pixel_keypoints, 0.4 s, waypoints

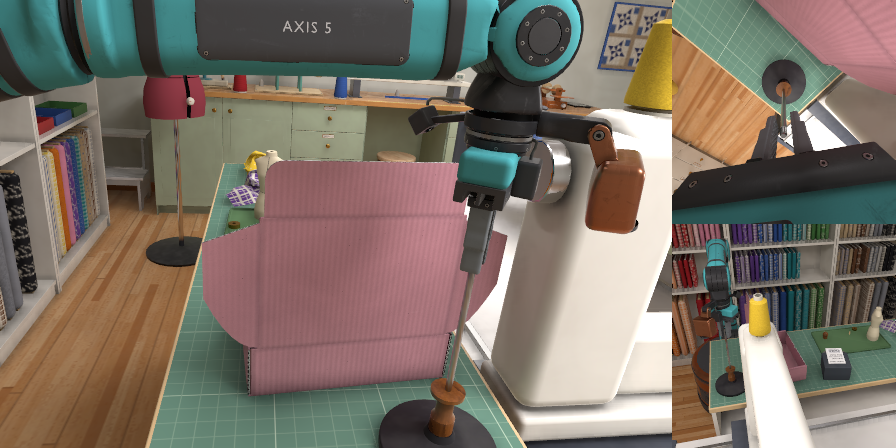R 149 35 527, -8 93 37, 44 -30 85, 19. Camera 487, 8 -93 -37

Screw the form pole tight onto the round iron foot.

R658384499639552512635541485
